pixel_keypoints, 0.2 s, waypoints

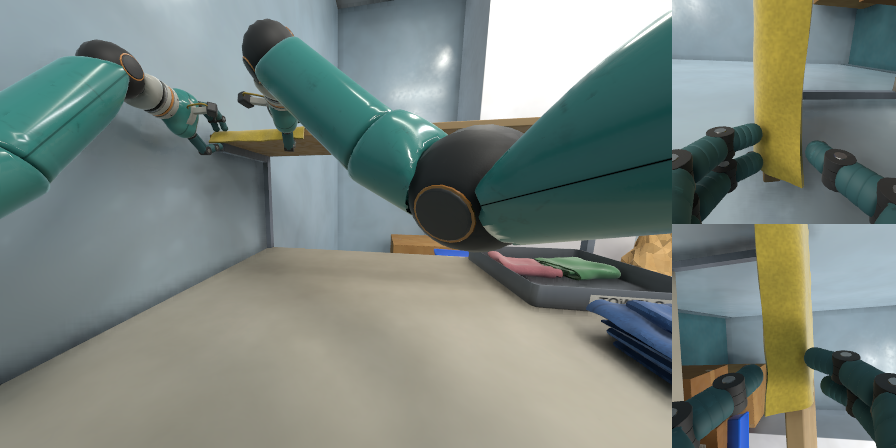R -103 -217 529, -8 2 100, 4 -100 2, 35, tips 0 -24 145, 12 23 147, -12 34 147. L -295 -220 561, 14 2 99, -4 100 -1, 30, tips 0 24 145, 12 -23 147, -12 -23 147. Base. Head -6 9. Camera 234, 0 -99 -15

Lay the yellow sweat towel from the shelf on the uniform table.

R448316498455370499456349499t500508500i500492500m500480500 L342327499381376499382354499t500493500i500508500m500508500 B500500500 E496500
